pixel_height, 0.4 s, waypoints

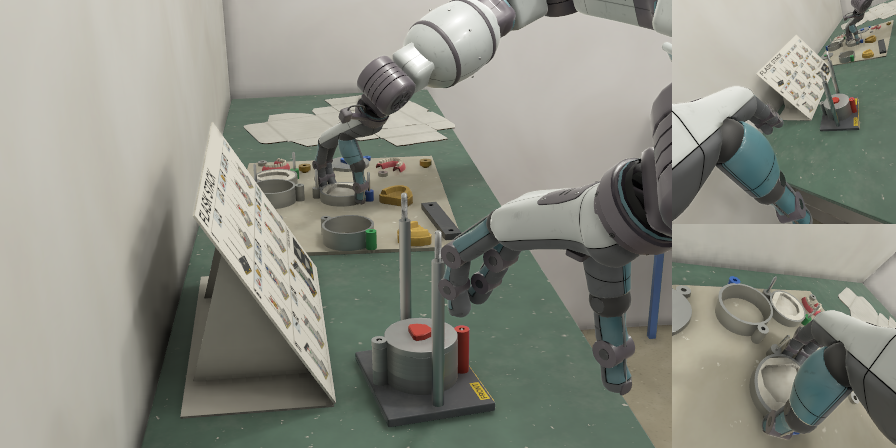R -10 590 1724, 1 100 0, -63 1 78, 84, tips 22 6 153, 30 111 155, 6 110 154. L 154 358 669, -4 97 23, 69 19 -70, 119, tips 22 14 152, 30 -130 154, 6 -130 154. Base. Camera 620, -1 36 93, 100 4 0

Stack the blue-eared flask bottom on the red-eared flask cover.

R342183040500500500484t502536496i499476499m500487499 L539328262 B500500500
